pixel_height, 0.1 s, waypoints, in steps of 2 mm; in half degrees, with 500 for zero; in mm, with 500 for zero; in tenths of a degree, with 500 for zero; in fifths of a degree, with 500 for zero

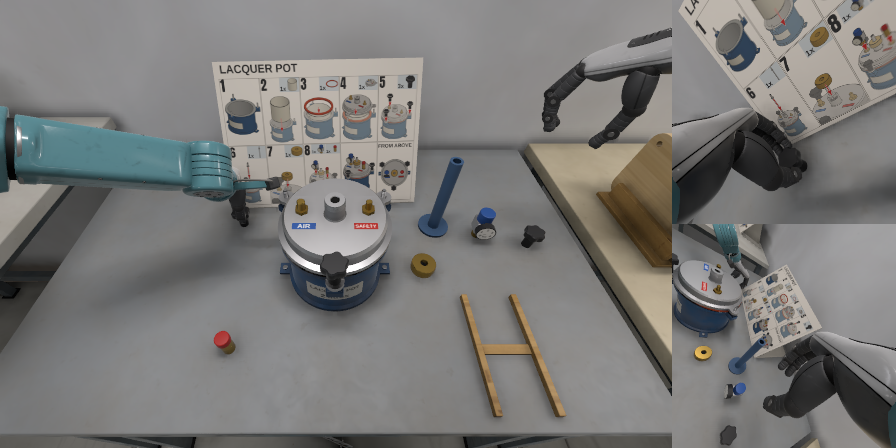R 339 246 381, 0 100 1, -71 0 70, 44, tips 15 17 124, 21 77 125, 4 76 125. L -201 475 438, 0 100 0, 34 0 -94, 29, tips 15 -24 124, 21 -69 125, 4 -68 125. Base. Head 0 50. Camera 1280, 0 77 64, 100 0 0

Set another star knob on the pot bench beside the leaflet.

R565132517500500500501t500499500i500501500m500501500 L237203411500500500506t500503500i500497500m500496500 B500500500 E500505
